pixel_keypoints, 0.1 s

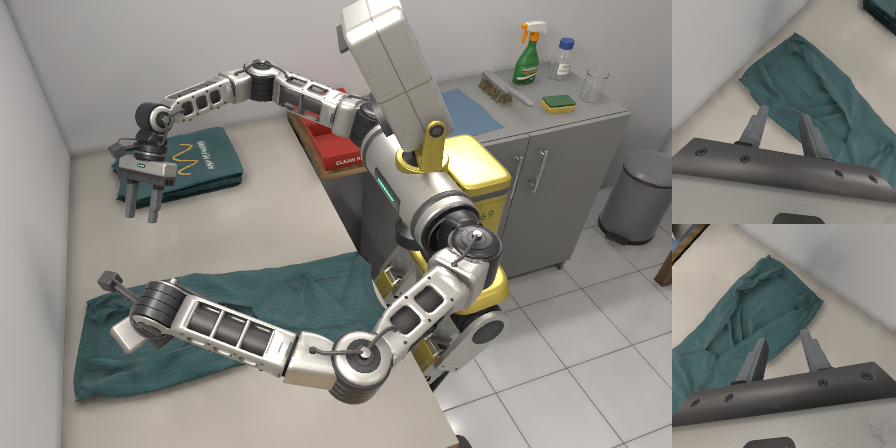R -419 -20 1143, -18 97 14, -95 -21 24, 45. L -336 184 922, -43 32 84, 67 -51 54, 44. Base. Camera 1748, -1 -73 -68

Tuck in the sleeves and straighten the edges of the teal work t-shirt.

R314407496317493496292483497 B500500500
